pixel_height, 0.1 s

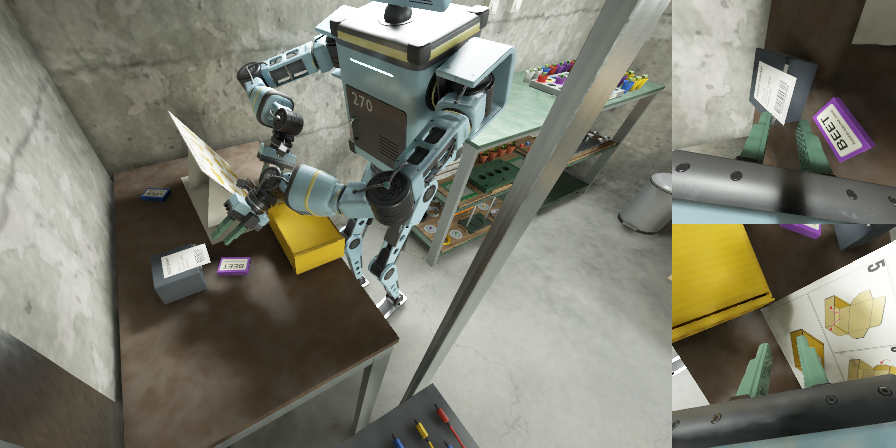R -212 601 810, -36 85 -39, -84 -48 -27, 30. L -295 601 571, -71 58 -40, 51 82 28, 30. Base. Camera 719, 1 69 72, 100 -2 0

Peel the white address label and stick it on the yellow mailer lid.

R268183120500500500500 L222235120500500500501 B512498501
